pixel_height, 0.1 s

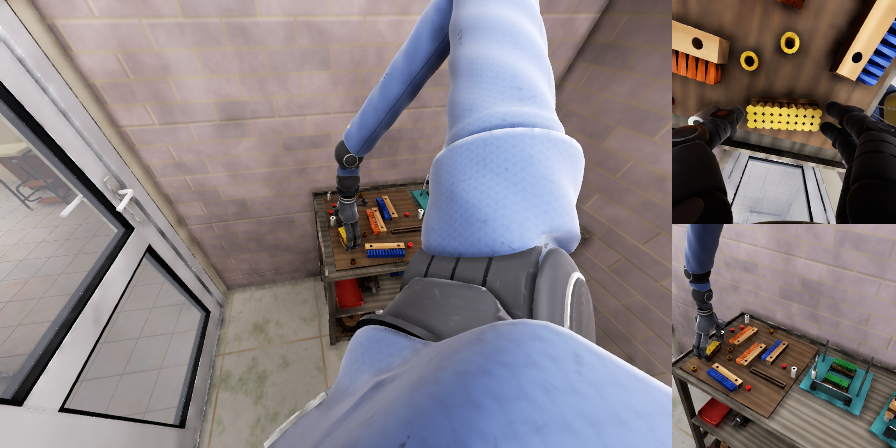R 39 680 623, 0 100 0, 36 0 -93, 106, tips 0 -65 177, 15 64 178, -15 63 178. Base. Head -46 44. Camera 735, 0 70 71, 100 0 0

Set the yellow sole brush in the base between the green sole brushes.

R345234054500500500495t500506500i500496500m500497500 B500500500
